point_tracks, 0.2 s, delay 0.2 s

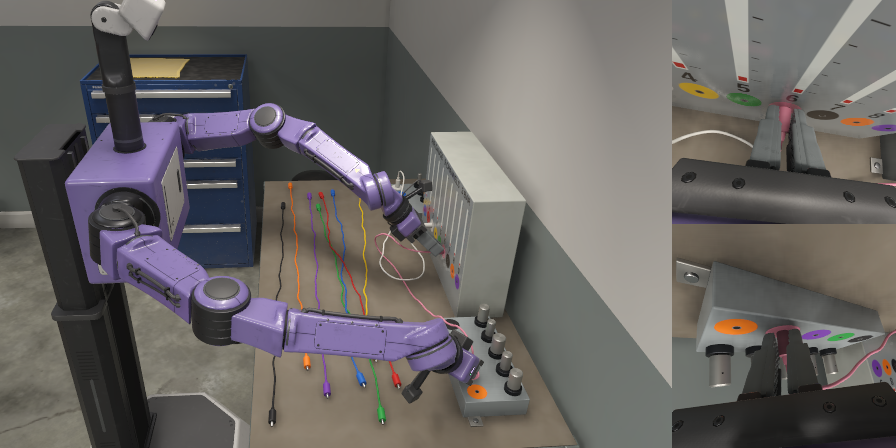R 248 270 1094, 49 37 79, -71 -36 61, 13. L 238 56 1398, 69 63 35, 8 42 -91, 13. Base. Camera 1684, 2 -87 -50
0: (445.1, 354.2, 1.000)
1: (474.3, 371.1, 1.084)
2: (459.5, 362.2, 1.104)
10: (401.7, 214.6, 1.356)
11: (435.9, 249.5, 1.383)
12: (432.7, 243.3, 1.413)
base: (0.000, 0.000, 0.000)

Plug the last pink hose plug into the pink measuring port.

0: (444.8, 355.5, 1.002)
1: (471.1, 371.0, 1.090)
2: (462.0, 365.4, 1.102)
10: (402.7, 215.0, 1.357)
11: (436.4, 248.6, 1.389)
12: (434.4, 244.7, 1.408)
base: (0.001, 0.000, 0.000)
